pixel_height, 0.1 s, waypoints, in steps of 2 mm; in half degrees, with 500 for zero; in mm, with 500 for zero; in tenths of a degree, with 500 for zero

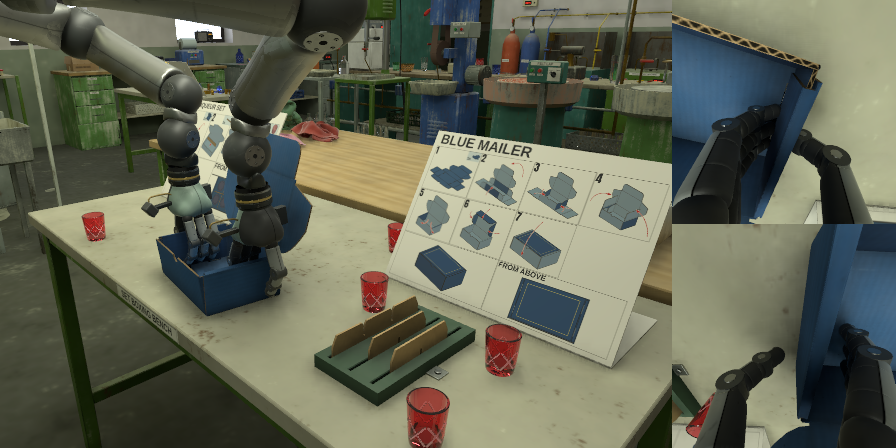R -121 406 826, 9 100 -1, -68 7 73, 67, tips 0 -8 144, 23 70 148, 0 76 146, -23 76 145. L -290 411 997, 3 100 2, -74 0 67, 5, tips 0 6 143, 23 -12 147, 0 -17 148, -23 -23 150. Base. Camera 1220, 0 33 94, 100 1 0

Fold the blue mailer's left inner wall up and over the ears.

R266286407500499500499t500500500i500501500m500500500r500500500 L193250405500492500495t500495498i500506498m500510496r500501500 B500500500
